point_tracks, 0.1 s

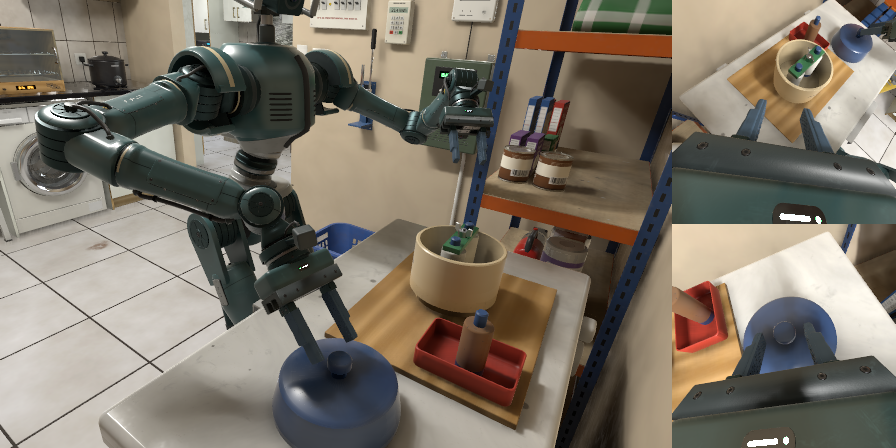R -5 160 553, 48 86 -16, -70 26 -67, 54. L 298 -149 914, -3 93 -37, -100 -5 -3, 48. Base. Camera 1325, 6 -91 -41
0: (290.1, 263.7, 0.573)
1: (349.4, 329.8, 0.578)
2: (310.8, 354.6, 0.528)
10: (463.8, 111.7, 0.958)
11: (453.1, 155.6, 0.913)
12: (483.4, 157.1, 0.915)
base: (0.000, 0.000, 0.000)

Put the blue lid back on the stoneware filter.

0: (294.8, 275.1, 0.573)
1: (354.0, 341.2, 0.578)
2: (315.8, 367.1, 0.528)
